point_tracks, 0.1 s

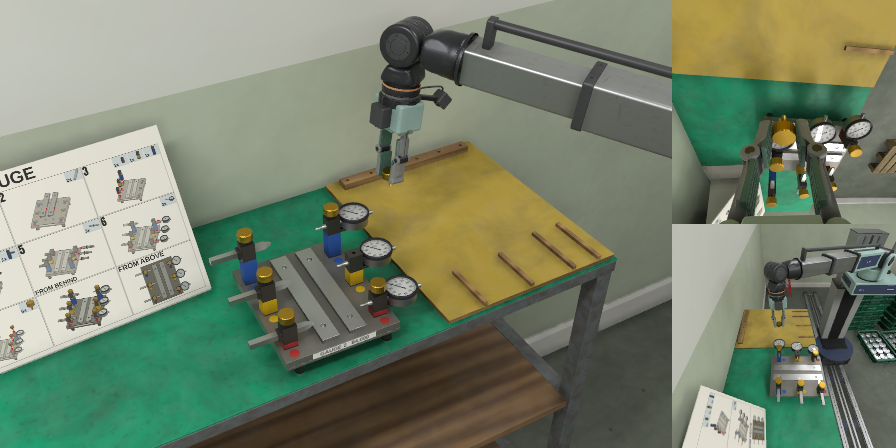R 93 -92 1356, -9 86 50, 57 46 -69, 25. Base. Camera 926, -3 -80 -60
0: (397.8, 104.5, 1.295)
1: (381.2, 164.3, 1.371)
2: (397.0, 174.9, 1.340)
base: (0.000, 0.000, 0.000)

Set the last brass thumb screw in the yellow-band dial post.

0: (376.0, 128.0, 1.242)
1: (362.9, 194.5, 1.301)
2: (372.8, 198.5, 1.291)
